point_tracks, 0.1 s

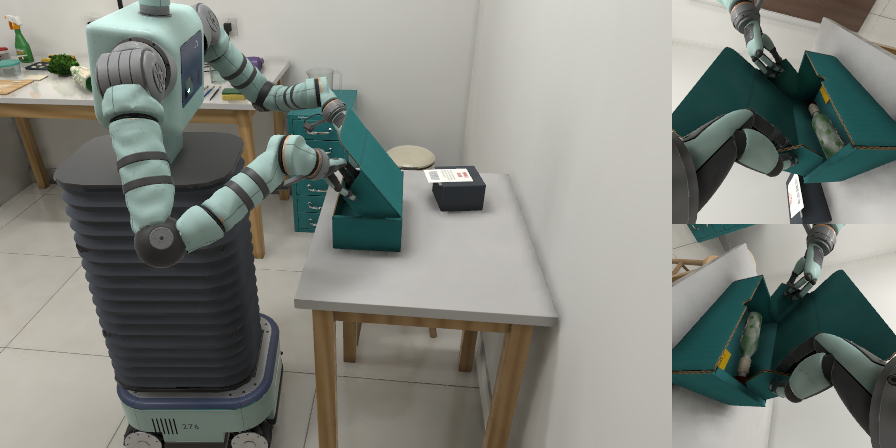R 42 -68 1172, 60 72 35, 41 -65 64, 5, tips 12 27 104, 17 43 104, 4 48 105. L 69 -181 1360, 62 71 33, -18 -29 94, 0, tips 12 -30 104, 17 -39 104, 5 -44 105. Base. Camera 1420, -1 -86 -51
0: (320.5, 150.2, 1.130)
1: (351.7, 195.6, 1.163)
2: (356.1, 188.6, 1.180)
3: (0.012, 0.027, 0.104)
4: (0.017, 0.043, 0.104)
5: (0.004, 0.048, 0.105)
10: (332.8, 115.4, 1.320)
11: (361.0, 151.5, 1.370)
12: (362.8, 152.8, 1.351)
13: (0.012, -0.030, 0.104)
14: (0.017, -0.039, 0.104)
15: (0.005, -0.044, 0.105)
base: (0.000, 0.000, 0.000)

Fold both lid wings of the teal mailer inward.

0: (320.6, 149.9, 1.127)
1: (349.6, 199.0, 1.153)
2: (358.3, 185.1, 1.185)
3: (0.013, 0.014, 0.104)
4: (0.018, 0.060, 0.105)
5: (0.004, 0.061, 0.105)
10: (333.0, 115.5, 1.321)
11: (361.2, 151.6, 1.370)
12: (363.0, 152.9, 1.351)
13: (0.017, -0.054, 0.093)
14: (0.016, -0.025, 0.096)
15: (0.004, -0.037, 0.101)
